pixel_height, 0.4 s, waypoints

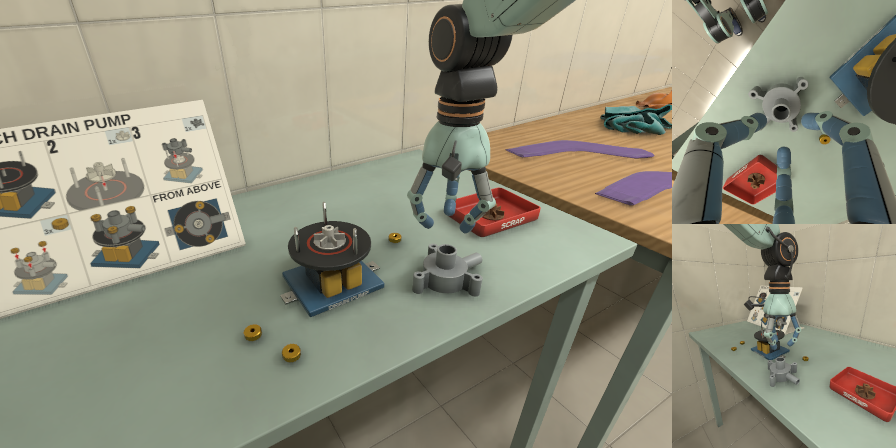R 160 296 512, 0 100 0, -66 0 75, 46, tips 0 -31 147, 27 16 146, -27 15 146. Camera 422, -2 51 86, 100 5 0

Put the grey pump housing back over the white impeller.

R449227104500478500500t500501500i500500500m501500500
